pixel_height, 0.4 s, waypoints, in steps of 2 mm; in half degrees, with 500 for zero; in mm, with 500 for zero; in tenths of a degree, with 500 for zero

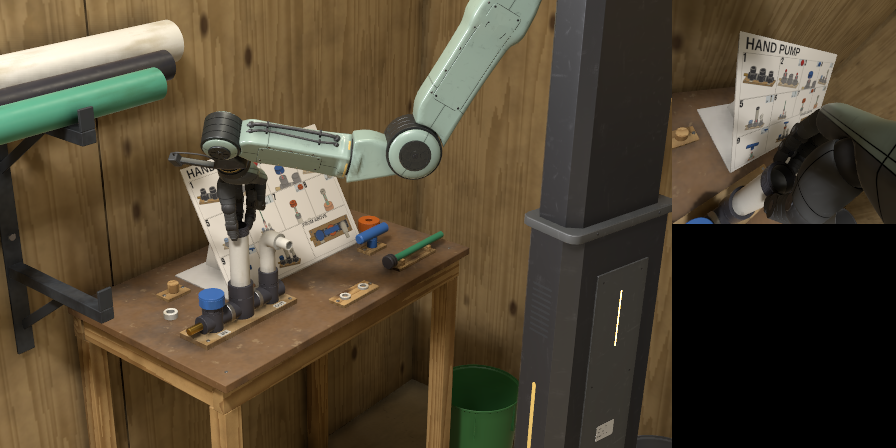R -196 811 1867, 0 100 0, 23 0 97, 35, tips 19 28 149, 31 83 150, 8 82 150, -14 52 68. Base. Camera 1801, 0 40 92, 100 0 0

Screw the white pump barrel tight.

R237224495500499500487t499500500i500500500m500500500r500499500 B500500500
